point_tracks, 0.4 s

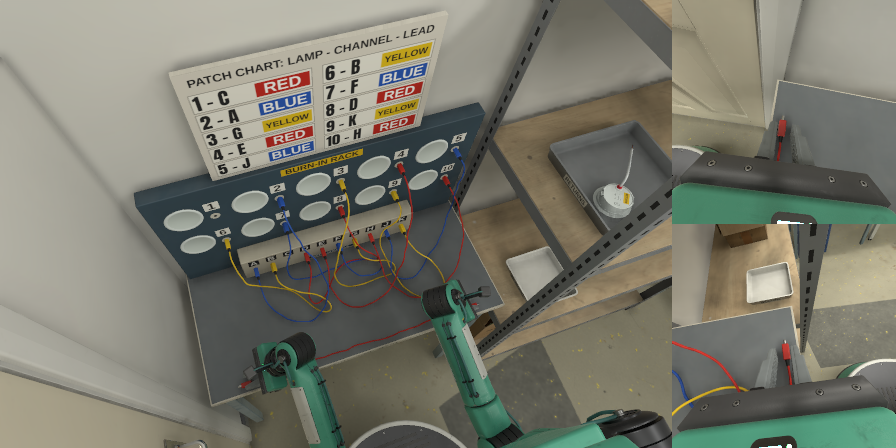R 377 220 1253, 60 16 79, 34 84 -43, 20. L -221 400 1153, -62 52 58, -31 -85 43, 20. Base. Camera 2031, 1 -48 -88
0: (453.6, 301.1, 1.158)
1: (467.1, 295.6, 1.261)
2: (473.8, 308.7, 1.244)
10: (274.1, 363.2, 1.083)
11: (246.8, 371.3, 1.161)
12: (250.3, 386.9, 1.144)
base: (0.000, 0.000, 0.000)

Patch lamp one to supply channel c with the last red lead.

0: (453.2, 299.9, 1.160)
1: (467.1, 295.7, 1.262)
2: (473.6, 308.9, 1.244)
10: (273.6, 361.8, 1.084)
11: (246.8, 371.3, 1.162)
12: (250.5, 386.7, 1.144)
